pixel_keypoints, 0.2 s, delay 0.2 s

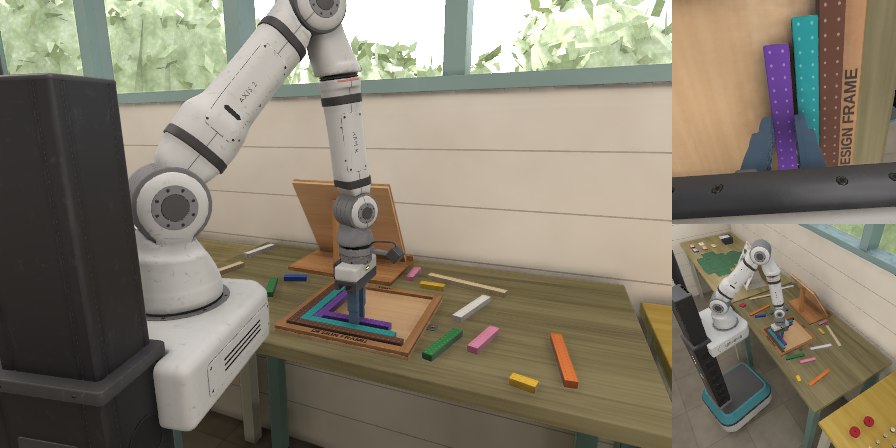R 43 190 929, 2 97 23, -43 22 -88, 19. Base. Camera 440, -2 -97 -24

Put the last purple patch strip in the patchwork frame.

R517552498519631489516638507 B500500500
